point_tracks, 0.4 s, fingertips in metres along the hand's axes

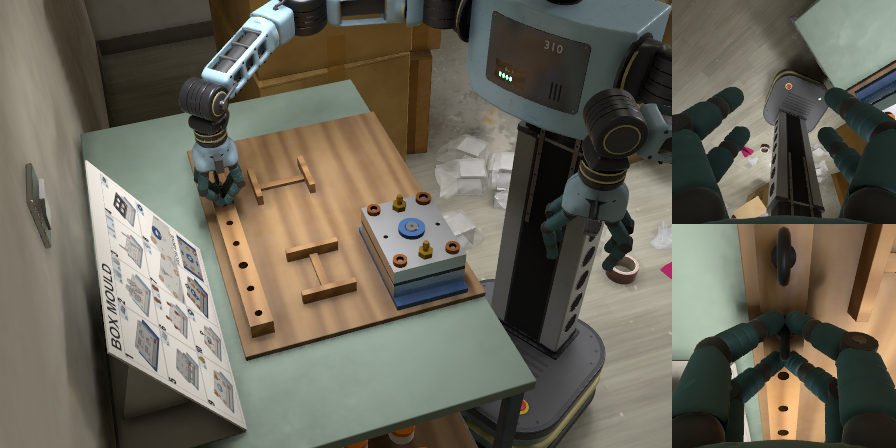R -224 -59 1495, 4 73 68, 95 -24 21, 0, tips 19 -7 130, 19 9 131, -19 6 130, -19 -6 130. L 357 35 1104, 4 73 69, -94 -21 27, 61, tips 19 39 131, 19 -39 131, -19 -38 131, -19 38 131. Base. Camera 1037, -4 -73 -68
0: (211.9, 143.8, 1.413)
1: (216.0, 194.0, 1.493)
2: (226.0, 191.6, 1.497)
3 thumb: (0.019, -0.007, 0.130)
4 index: (0.019, 0.009, 0.131)
5 middle: (-0.019, 0.006, 0.130)
6 ring: (-0.019, -0.006, 0.130)
10: (597.7, 183.9, 1.022)
11: (552.9, 241.0, 1.115)
12: (610.3, 253.1, 1.093)
13 thumb: (0.019, 0.039, 0.131)
14 index: (0.019, -0.039, 0.131)
15 middle: (-0.019, -0.038, 0.131)
16 ring: (-0.019, 0.038, 0.131)
base: (0.000, 0.000, 0.000)

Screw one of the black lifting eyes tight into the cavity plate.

0: (211.2, 138.9, 1.406)
1: (215.3, 189.6, 1.485)
2: (225.6, 187.1, 1.490)
3 thumb: (0.019, 0.001, 0.127)
4 index: (0.019, -0.005, 0.124)
5 middle: (-0.019, -0.004, 0.125)
6 ring: (-0.019, 0.006, 0.124)
10: (597.7, 184.0, 1.022)
11: (552.7, 241.0, 1.115)
12: (610.4, 253.2, 1.093)
